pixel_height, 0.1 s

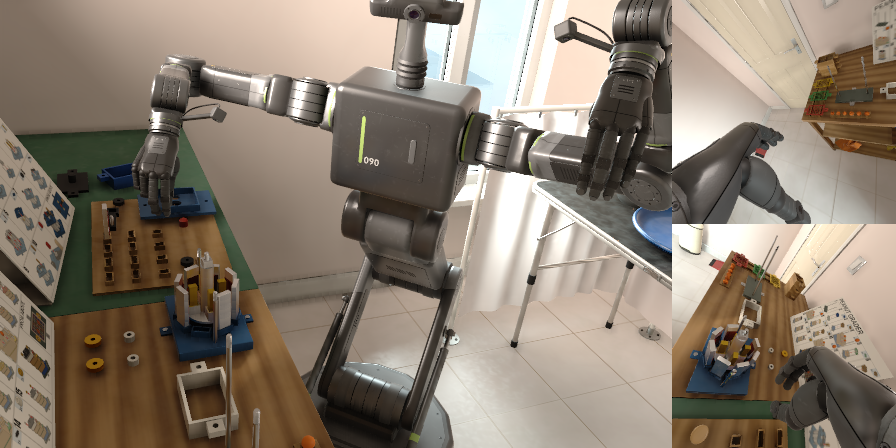R -288 604 1154, 0 100 -1, -7 -1 -100, 22, tips 15 28 125, 24 65 125, 6 65 126, -10 40 66, -21 39 59. L 388 338 841, 0 100 0, 40 0 91, 96, tips 15 12 123, 21 -106 124, 4 -106 125, -13 -107 122, -28 -104 102. Base. Camera 816, 4 47 88, 100 -8 0

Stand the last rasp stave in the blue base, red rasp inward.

R147196203501534500499t500500500i500500501m500500500r500500500l500500499 L590172478500500500500 B500500500
